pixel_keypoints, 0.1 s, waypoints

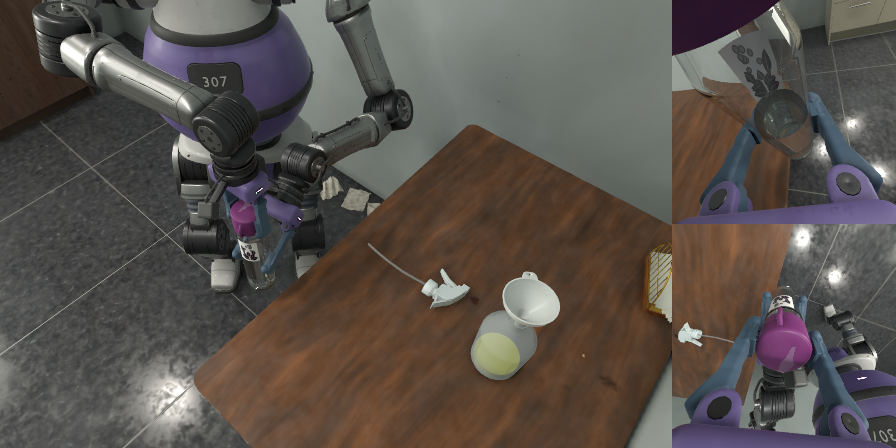R -150 -9 824, 0 61 79, -78 -50 38, 54. L -154 66 911, -44 89 -14, -87 -39 31, 50. Camera 908, 0 -61 -79

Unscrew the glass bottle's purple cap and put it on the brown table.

R401418501430490517394491484 L450470499406540501431561502
